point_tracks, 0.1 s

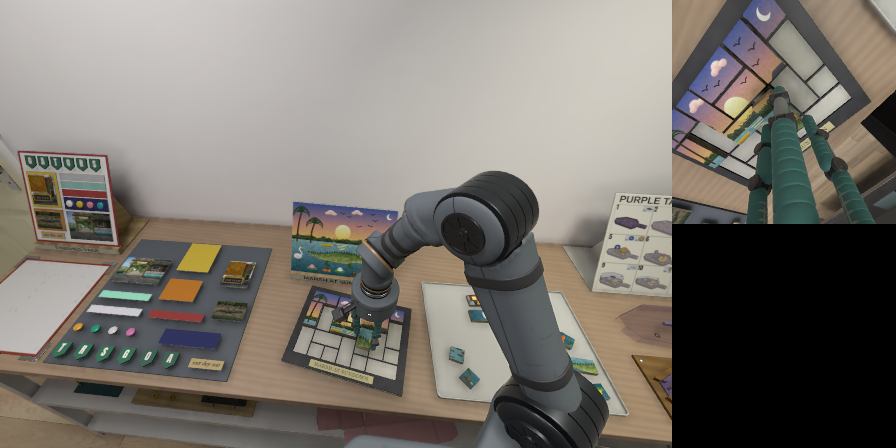R 85 276 762, 1 74 67, 95 20 -24, 49. Base. Camera 775, 0 -74 -67
0: (371.9, 305.9, 0.681)
1: (355.2, 328.2, 0.770)
2: (382.0, 336.2, 0.753)
base: (0.000, 0.000, 0.000)

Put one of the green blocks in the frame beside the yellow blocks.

0: (370.3, 308.3, 0.687)
1: (354.0, 330.8, 0.775)
2: (379.3, 337.4, 0.762)
